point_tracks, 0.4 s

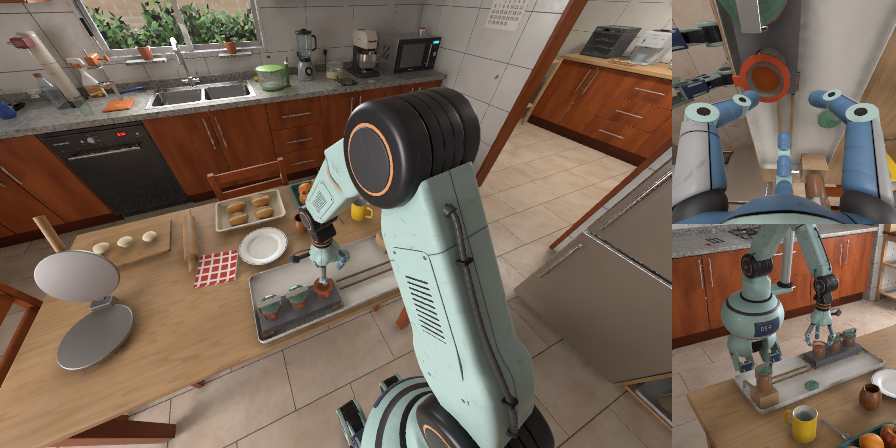R -27 152 733, 7 70 71, 13 -71 69, 63, tips 0 -40 147, 35 20 147, -34 20 147. Base. Camera 763, 0 -69 -72
0: (322.8, 246.5, 0.647)
1: (324.7, 280.8, 0.704)
2: (328.7, 258.9, 0.761)
3: (0.000, -0.040, 0.147)
4: (0.035, 0.020, 0.147)
5: (-0.034, 0.020, 0.147)
base: (0.000, 0.000, 0.000)

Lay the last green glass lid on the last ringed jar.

0: (335.2, 232.7, 0.726)
1: (336.5, 263.6, 0.786)
2: (335.9, 246.2, 0.840)
3: (0.000, -0.037, 0.147)
4: (0.032, 0.018, 0.146)
5: (-0.031, 0.018, 0.146)
